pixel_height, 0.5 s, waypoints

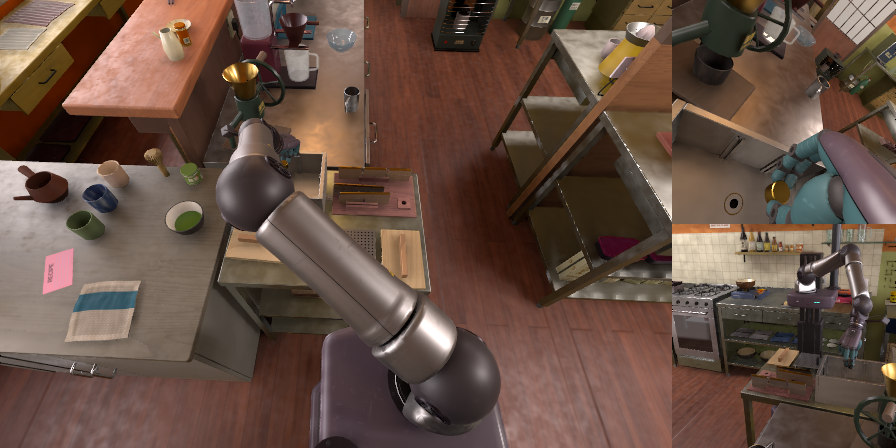R -158 704 654, 1 100 0, 31 0 95, 17, tips 15 30 124, 24 62 125, 6 63 125, -10 42 56, -22 42 51. Camera 850, 0 85 53, 100 0 0

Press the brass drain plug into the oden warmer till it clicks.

R281174086500498501485t500514496i499494498m499493497r500500500l501499500
